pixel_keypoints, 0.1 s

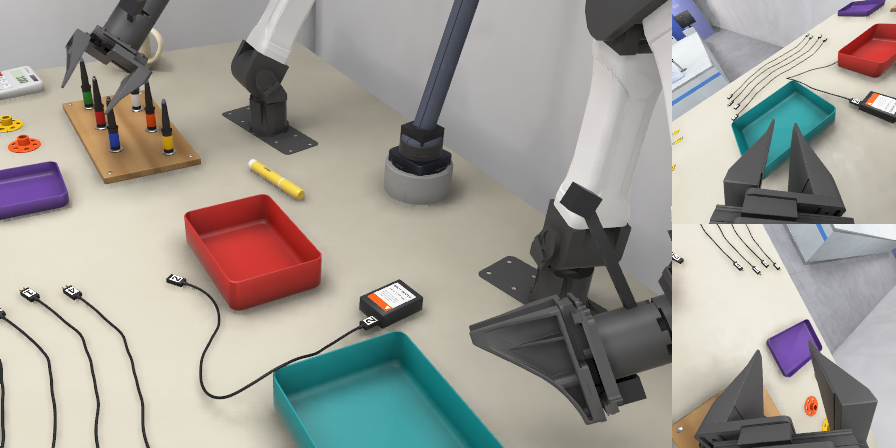R -333 -175 1005, -46 87 -19, -77 -50 -40, 61. L 132 97 667, -93 32 17, 16 -6 98, 24. Camera 557, 3 -84 -54

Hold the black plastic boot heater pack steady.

R313201480300340493249294470 L769591490640647508634658510
